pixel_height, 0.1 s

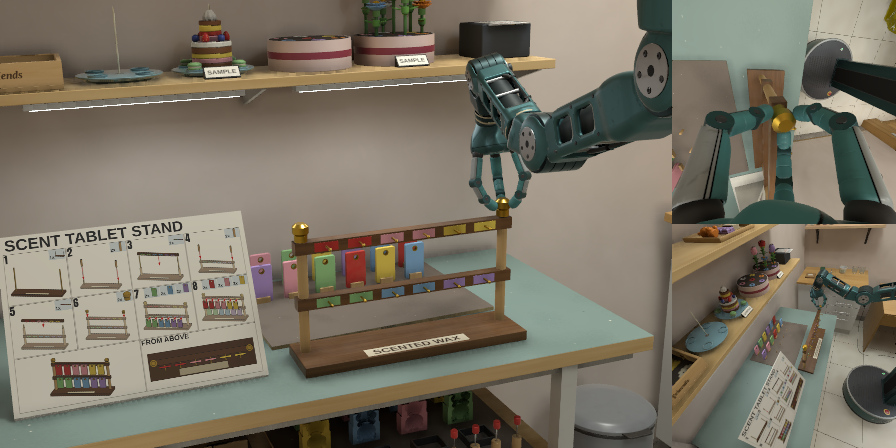R 301 410 1526, 11 96 -25, -13 -24 -96, 27, tips 0 -23 152, 18 10 152, -18 10 151. Base. Camera 667, -1 28 96, 100 3 0

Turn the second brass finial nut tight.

R502201258500538501485t500503498i495497497m504497498 B500500500
